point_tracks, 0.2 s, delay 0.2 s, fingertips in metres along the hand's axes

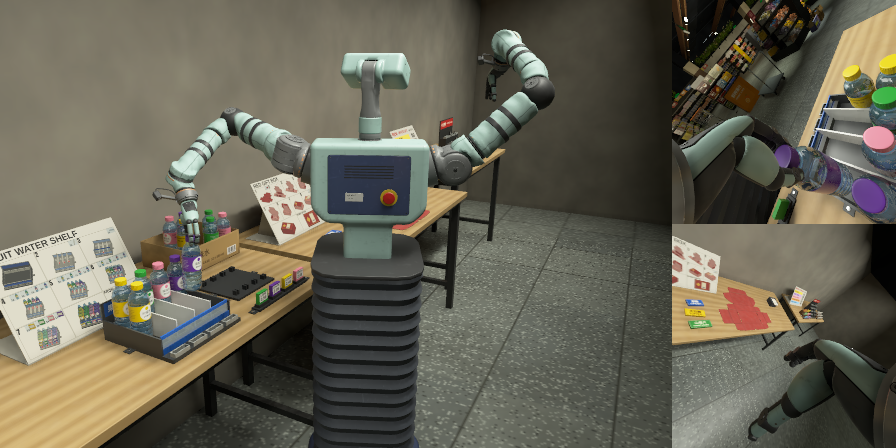R 531 -432 1871, 0 95 30, 7 -30 95, 81, tips 13 -10 103, 18 89 104, 3 90 105. L -424 49 1602, 0 96 29, -52 -25 82, 21, tips 13 -20 105, 18 -54 106, 4 -53 106. Base. Camera 759, 0 -95 -30
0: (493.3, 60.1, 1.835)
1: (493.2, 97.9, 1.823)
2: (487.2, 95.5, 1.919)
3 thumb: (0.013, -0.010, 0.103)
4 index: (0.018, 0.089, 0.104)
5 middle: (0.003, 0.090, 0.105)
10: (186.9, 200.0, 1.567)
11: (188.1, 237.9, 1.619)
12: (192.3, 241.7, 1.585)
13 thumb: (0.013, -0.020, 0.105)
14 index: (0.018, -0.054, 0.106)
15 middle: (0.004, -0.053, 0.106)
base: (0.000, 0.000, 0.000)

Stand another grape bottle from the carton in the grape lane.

0: (493.4, 60.2, 1.836)
1: (493.3, 98.0, 1.824)
2: (487.3, 95.6, 1.920)
10: (186.5, 209.8, 1.575)
11: (188.4, 247.9, 1.620)
12: (191.0, 250.4, 1.599)
13 thumb: (0.014, -0.027, 0.104)
14 index: (0.017, -0.050, 0.104)
15 middle: (0.004, -0.051, 0.105)
